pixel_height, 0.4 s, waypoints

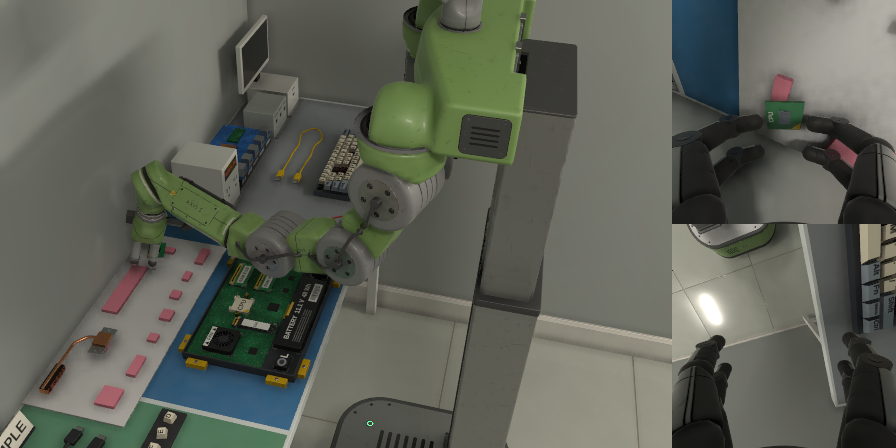R 246 1029 1727, 0 100 0, -87 0 49, 126, tips 18 -74 147, 18 74 147, -18 74 147, -18 -74 147. L -403 1092 1294, -24 92 30, -2 31 -95, 42, tips 18 29 130, 18 -29 131, -18 -29 131, -18 29 131. Base. Camera 1109, 1 62 79, 100 -2 0

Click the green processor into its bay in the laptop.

R421128080r500500500 L146250012501499500479t500495501i500505500m500505500r500495500 B500500500
